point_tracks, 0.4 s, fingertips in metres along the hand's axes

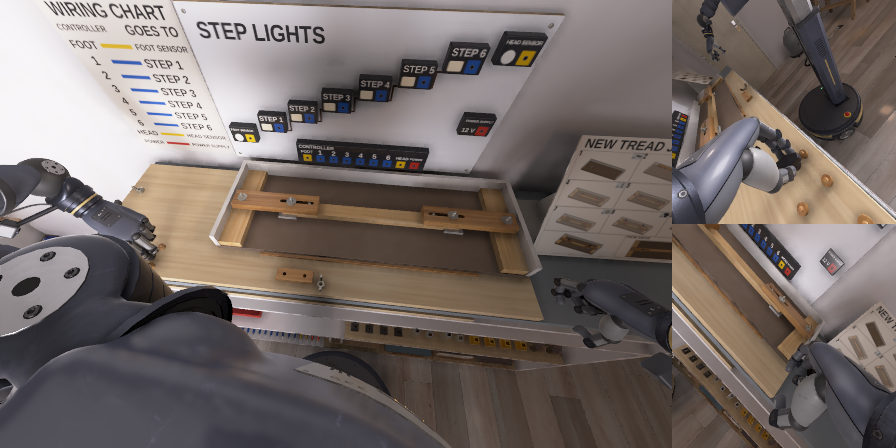R 427 171 461, 0 56 83, -16 -82 55, 22, tips 17 21 107, 17 72 108, 6 44 74, -10 40 66, -21 39 59. L -467 66 603, 0 56 83, -92 -33 22, 13, tips 15 -31 124, 25 -58 126, 6 -59 125, -10 -40 61, -21 -40 55. Base. Head 26 56. Camera 1470, 0 -56 -83
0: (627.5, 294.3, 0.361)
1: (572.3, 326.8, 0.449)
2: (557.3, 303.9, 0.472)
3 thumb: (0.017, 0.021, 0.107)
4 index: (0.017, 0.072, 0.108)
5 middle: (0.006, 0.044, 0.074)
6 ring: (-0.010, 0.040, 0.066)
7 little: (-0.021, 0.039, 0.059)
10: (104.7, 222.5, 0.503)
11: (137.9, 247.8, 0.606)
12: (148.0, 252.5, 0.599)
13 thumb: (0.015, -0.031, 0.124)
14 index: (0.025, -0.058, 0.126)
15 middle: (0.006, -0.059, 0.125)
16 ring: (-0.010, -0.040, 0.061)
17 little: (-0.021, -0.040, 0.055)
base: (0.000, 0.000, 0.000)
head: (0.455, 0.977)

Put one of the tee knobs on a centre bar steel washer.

0: (627.9, 294.6, 0.361)
1: (572.5, 327.0, 0.449)
2: (557.5, 304.1, 0.472)
3 thumb: (0.016, 0.021, 0.107)
7 little: (-0.022, 0.039, 0.059)
10: (115.9, 205.3, 0.466)
11: (151.1, 236.3, 0.568)
12: (158.1, 239.0, 0.564)
13 thumb: (0.017, -0.046, 0.119)
14 index: (0.022, -0.049, 0.123)
15 middle: (0.006, -0.053, 0.122)
16 ring: (-0.010, -0.041, 0.057)
17 little: (-0.021, -0.040, 0.052)
head: (0.452, 0.978)
